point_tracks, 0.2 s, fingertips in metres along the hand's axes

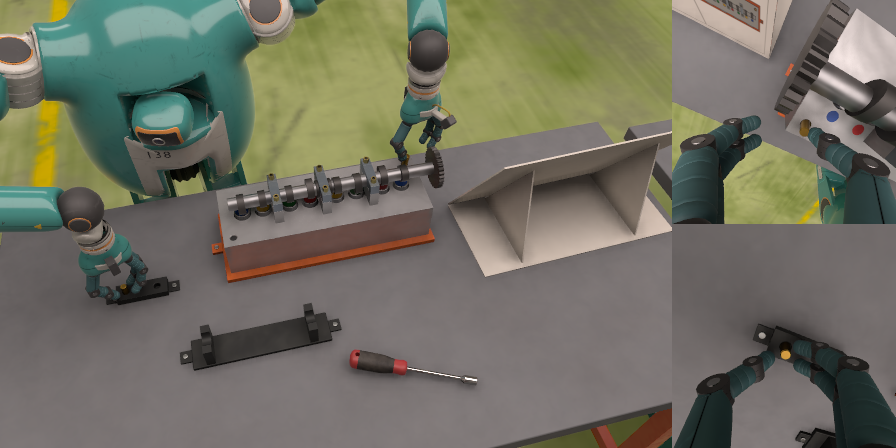R -405 123 1127, 1 62 78, 78 -49 38, 19, tips 0 -19 145, 12 18 146, -12 18 147. L 164 -159 1227, 1 62 78, -79 48 -38, 51, tips 0 35 146, 12 -33 146, -12 -33 147. Base. Camera 991, -1 -62 -78
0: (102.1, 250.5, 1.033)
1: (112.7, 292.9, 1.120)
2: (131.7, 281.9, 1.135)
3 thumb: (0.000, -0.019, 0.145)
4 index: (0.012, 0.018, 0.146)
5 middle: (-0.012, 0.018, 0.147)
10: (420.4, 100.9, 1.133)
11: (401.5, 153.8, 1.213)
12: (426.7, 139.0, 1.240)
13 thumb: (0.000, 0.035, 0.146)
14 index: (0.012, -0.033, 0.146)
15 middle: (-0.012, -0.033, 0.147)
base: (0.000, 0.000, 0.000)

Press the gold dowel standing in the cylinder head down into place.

0: (102.6, 250.5, 1.034)
1: (112.9, 293.0, 1.120)
2: (132.2, 281.8, 1.135)
10: (423.3, 97.6, 1.130)
11: (408.1, 148.7, 1.214)
12: (425.8, 138.1, 1.233)
13 thumb: (0.000, 0.022, 0.143)
15 middle: (-0.012, -0.032, 0.147)
